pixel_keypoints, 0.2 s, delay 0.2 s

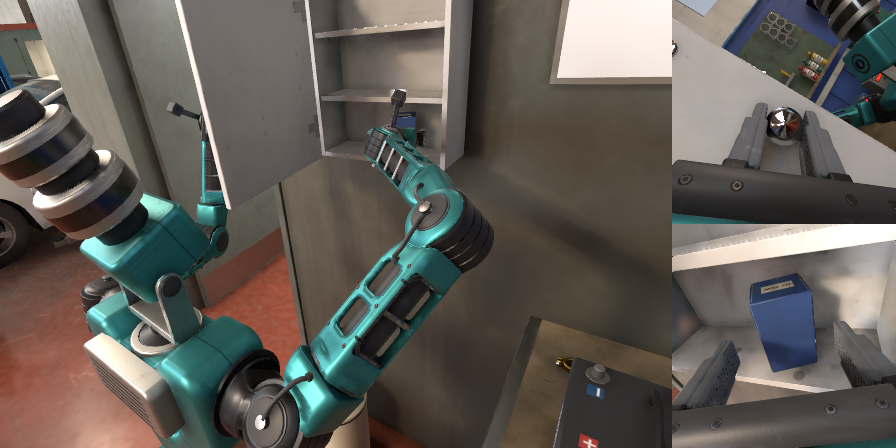R 152 -209 901, 30 -30 90, 95 6 -30, 94. L -243 -216 758, 30 17 -94, -11 98 14, 34. Camera 1618, -9 -88 -46

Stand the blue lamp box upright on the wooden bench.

R564362565545358554588355567 L378346500378345497378331503
